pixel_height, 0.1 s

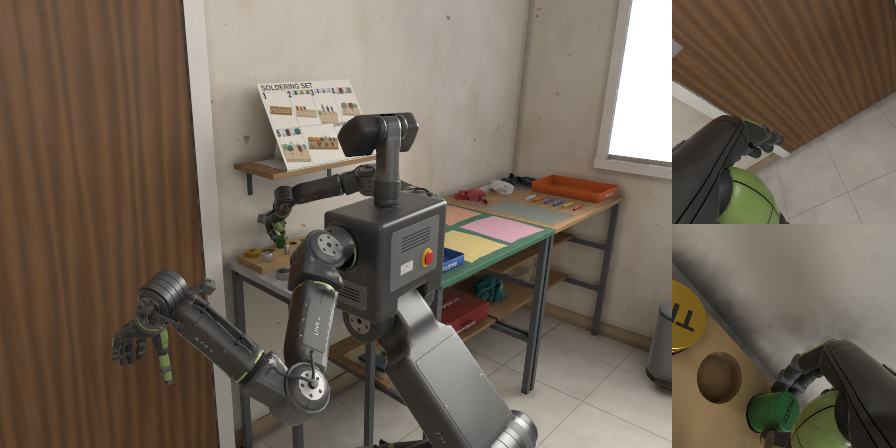R -203 658 1835, 26 93 24, -69 1 72, 30, tips 15 22 124, 24 68 126, 6 67 126, -10 42 57, -22 41 52. L -360 587 906, 0 100 0, 75 0 -67, 96, tips 15 12 123, 21 -106 124, 4 -106 125, -13 -107 122, -28 -104 102. Base. Camera 711, 0 31 95, 100 0 0

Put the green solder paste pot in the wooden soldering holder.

R279239052497500505485t500507499i499495499m500498499r500500500l500500500 L150365124500500500500
